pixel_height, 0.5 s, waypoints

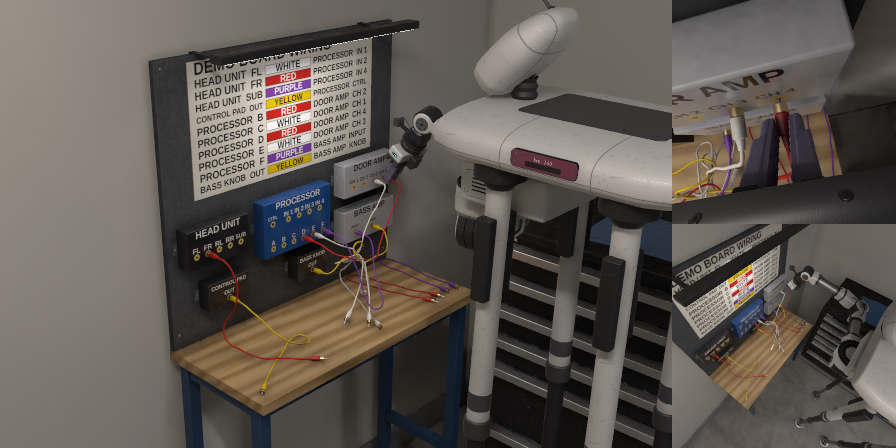R 158 817 2378, -40 84 38, 70 1 71, 11. Camera 1117, 0 38 93, 100 0 0

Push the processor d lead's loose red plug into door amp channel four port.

R386174300500500500489
